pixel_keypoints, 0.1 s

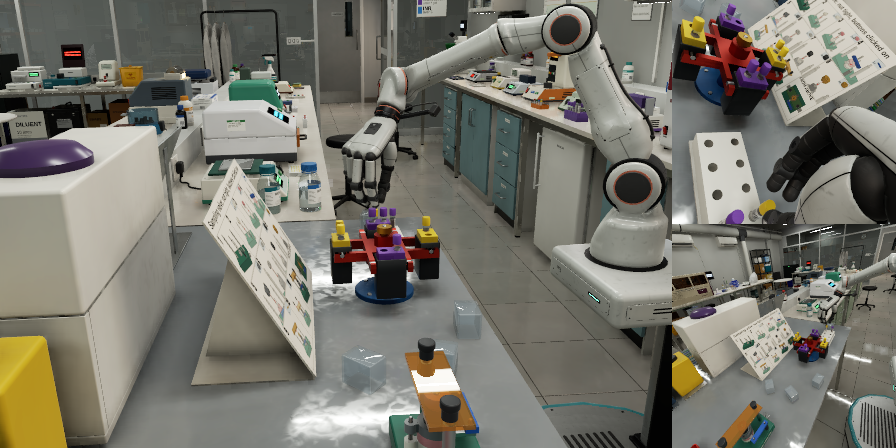R 97 -65 1483, 3 95 30, -63 25 -73, 19, tips 21 46 176, 33 86 179, 9 87 178, -14 57 94, -30 55 85. Base. Camera 1374, -2 -95 -31

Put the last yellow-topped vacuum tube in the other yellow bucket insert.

R538398504542468502535472506t500504500i500494499m500495500r500500500l501500499 B500500500
